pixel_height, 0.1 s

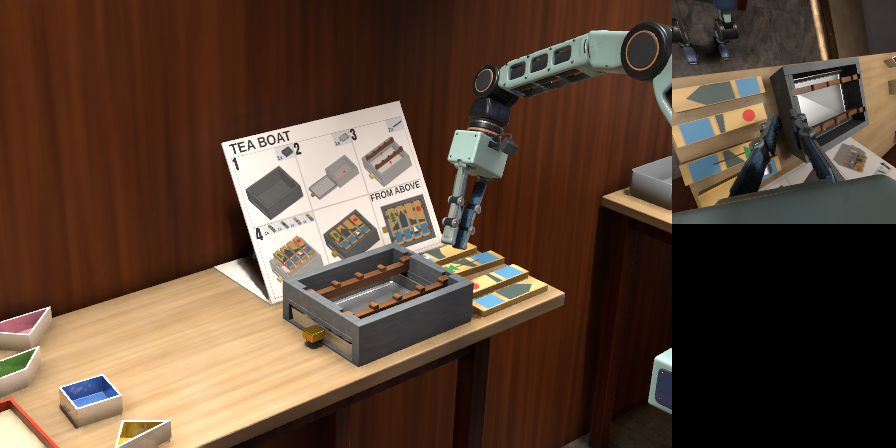R 225 825 1821, -26 84 -47, -67 -51 -54, 23. Base. Camera 943, 0 40 91, 100 -1 0

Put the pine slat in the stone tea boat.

R459230119489536488500 B500500500
